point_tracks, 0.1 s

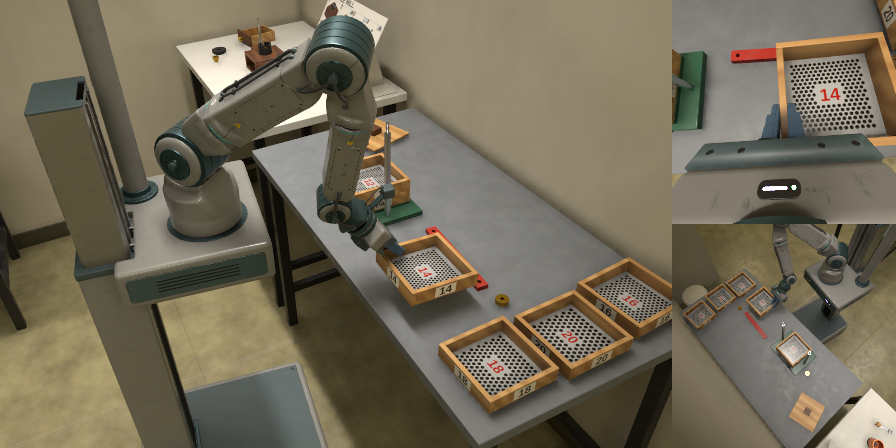R 136 53 1368, 62 43 65, 41 53 -74, 10. Base. Camera 950, -5 -81 -59
0: (363.9, 223.6, 1.290)
1: (392.5, 243.2, 1.379)
2: (398.9, 250.6, 1.357)
base: (0.000, 0.000, 0.000)

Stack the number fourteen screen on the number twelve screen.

0: (371.8, 200.0, 1.293)
1: (398.9, 227.8, 1.374)
2: (402.5, 232.8, 1.359)
